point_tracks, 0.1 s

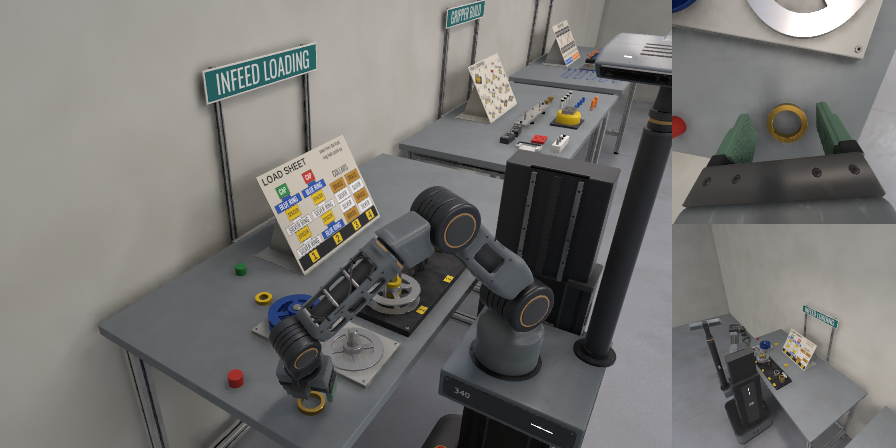R -49 325 1040, 12 64 76, 97 10 -23, 73. Base. Camera 824, -1 -88 -48
0: (300.6, 359.6, 0.948)
1: (288.5, 381.9, 1.050)
2: (333.1, 389.9, 1.029)
base: (0.000, 0.000, 0.000)

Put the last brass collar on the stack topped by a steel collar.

0: (301.7, 367.7, 0.958)
1: (289.6, 389.0, 1.060)
2: (333.8, 397.1, 1.039)
